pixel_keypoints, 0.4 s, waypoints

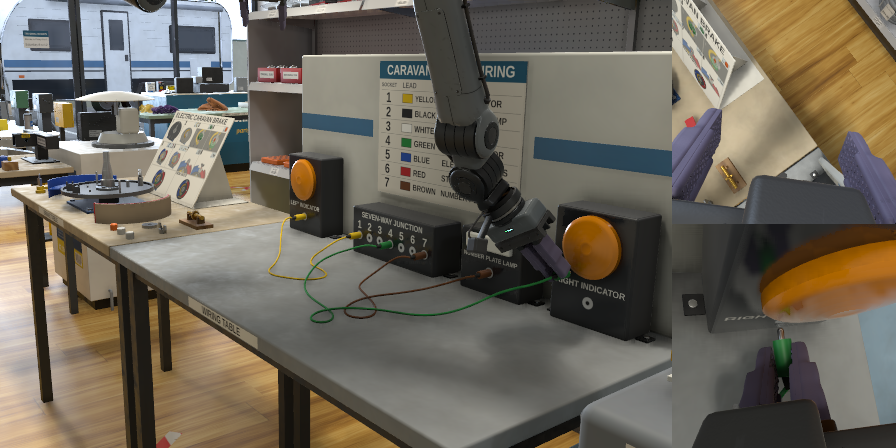R 359 74 1173, 66 74 16, 52 -30 -80, 13. L -197 -552 1971, -1 73 68, 98 13 -13, 94. Base. Camera 1229, 1 -98 -22

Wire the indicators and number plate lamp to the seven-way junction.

R677508496718591491727586500 B500500500
